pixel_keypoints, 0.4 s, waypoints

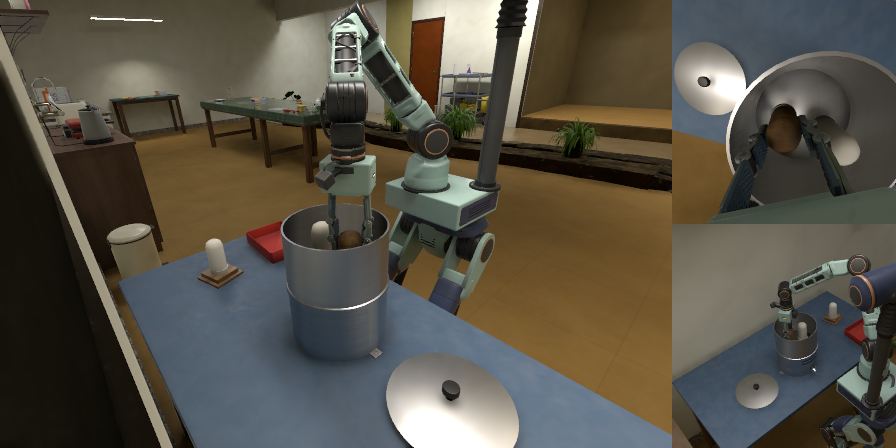R 30 43 697, 4 90 44, -96 -9 27, 49. Base. Camera 593, -4 -90 -43

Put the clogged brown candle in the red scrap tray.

R506341424520441417496434441 B500500500
